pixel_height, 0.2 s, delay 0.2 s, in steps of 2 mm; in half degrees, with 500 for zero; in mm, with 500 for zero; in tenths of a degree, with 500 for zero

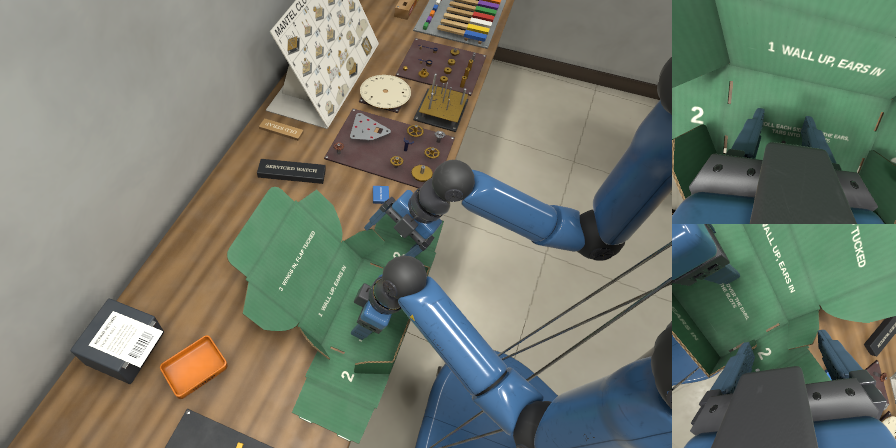R 121 895 605, -44 90 2, -72 -36 60, 92. L 69 968 456, -25 96 10, 39 0 92, 55. Base. Camera 1806, 1 81 59, 100 -1 0

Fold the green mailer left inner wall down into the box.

R384243446489499484501 L364321414500500499501 B500500500
